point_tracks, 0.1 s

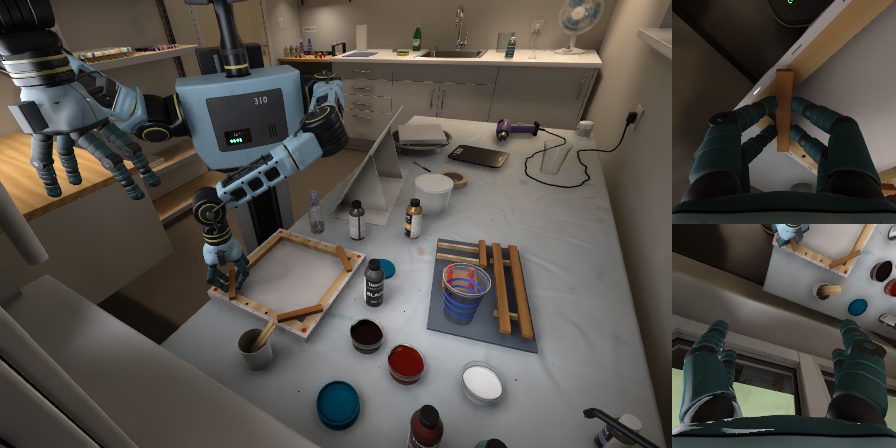R -334 -58 458, 6 82 57, 99 4 -16, 112, tips 19 -66 131, 19 66 131, -19 66 131, -19 -66 131. L -264 145 813, 4 83 55, 96 -19 21, 11, tips 19 13 130, 19 -14 131, -19 -14 131, -19 13 131. Base. Camera 602, -6 -82 -57
0: (54.3, 94.5, 0.389)
1: (62.4, 181.6, 0.469)
2: (142.6, 183.3, 0.448)
3: (0.019, -0.066, 0.131)
4: (0.019, 0.066, 0.131)
5: (-0.019, 0.066, 0.131)
6: (-0.019, -0.066, 0.131)
10: (219.4, 242.4, 0.746)
11: (237.0, 278.8, 0.816)
12: (224.5, 281.5, 0.810)
13: (0.019, 0.013, 0.130)
14: (0.019, -0.014, 0.131)
15: (-0.019, -0.014, 0.131)
16: (-0.019, 0.013, 0.131)
base: (0.000, 0.000, 0.000)

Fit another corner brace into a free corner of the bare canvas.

0: (54.6, 94.6, 0.390)
1: (62.5, 181.6, 0.469)
2: (142.7, 183.4, 0.448)
10: (219.4, 242.8, 0.748)
11: (238.3, 278.9, 0.818)
12: (223.2, 282.2, 0.810)
13: (0.019, 0.017, 0.130)
14: (0.019, -0.019, 0.131)
15: (-0.019, -0.019, 0.131)
16: (-0.019, 0.017, 0.131)
